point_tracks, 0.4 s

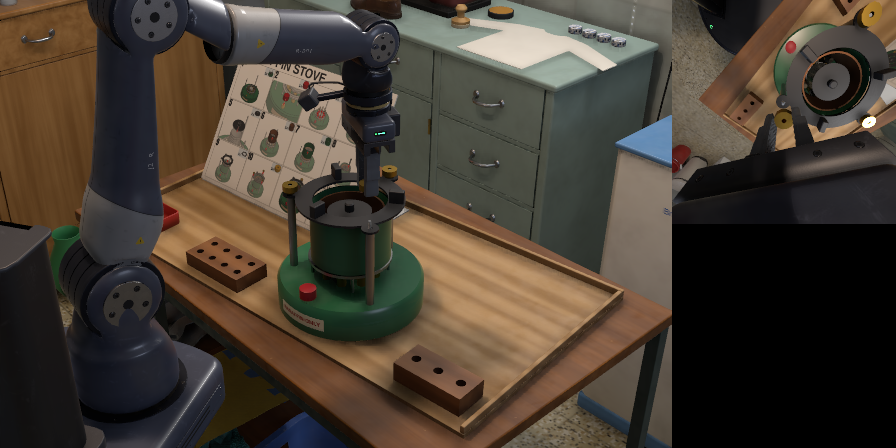R 47 -61 1395, 2 86 51, -28 -49 83, 24. Base. Camera 946, -2 -86 -51
0: (366.7, 107.9, 1.333)
1: (371.2, 188.6, 1.376)
2: (362.0, 175.4, 1.413)
base: (0.000, 0.000, 0.000)

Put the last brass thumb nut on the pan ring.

0: (369.8, 115.9, 1.335)
1: (371.9, 192.6, 1.388)
2: (367.2, 186.3, 1.405)
